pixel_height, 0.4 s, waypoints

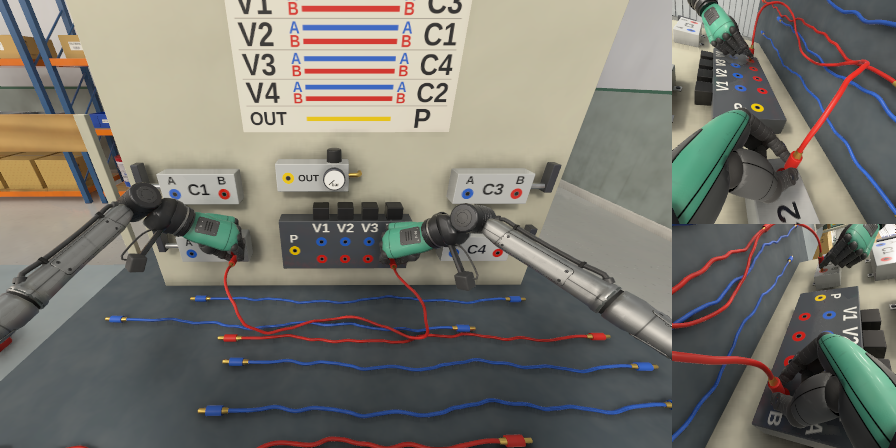R 132 379 541, 2 80 60, -100 -1 5, 1, tips 15 37 124, 16 59 125, 7 45 62, -11 44 56, -22 42 51. L -234 366 539, 2 84 54, -100 -1 4, 0, tips 16 -37 124, 16 -59 126, 6 -45 63, -10 -44 55, -23 -42 51. Base. Head 0 22. Camera 502, 0 46 89, 100 0 0

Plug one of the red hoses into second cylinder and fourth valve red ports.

R392260122500500500499t506535482i507465481m500500500r500499500l500500500 L231257136500499500499t502474489i505527488m500500499r501500501l501500500 B500500500
